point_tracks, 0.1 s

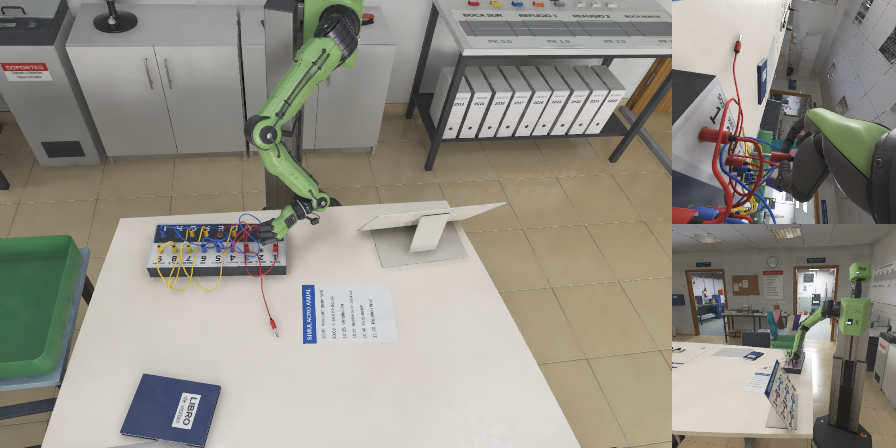R -252 31 1508, -94 18 28, -12 61 -79, 1, tips 16 34 107, 21 56 108, 7 45 62, -10 43 56. Base. Camera 1358, 8 -63 -77
0: (290.0, 226.0, 1.474)
1: (256.1, 230.8, 1.517)
2: (254.4, 235.0, 1.500)
3: (0.016, 0.034, 0.107)
4: (0.021, 0.056, 0.108)
5: (0.007, 0.045, 0.062)
6: (-0.010, 0.043, 0.056)
base: (0.000, 0.000, 0.000)

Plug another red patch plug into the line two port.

0: (290.0, 230.5, 1.492)
1: (256.3, 235.2, 1.534)
2: (254.8, 239.2, 1.518)
3: (0.019, 0.043, 0.102)
4: (0.021, 0.046, 0.102)
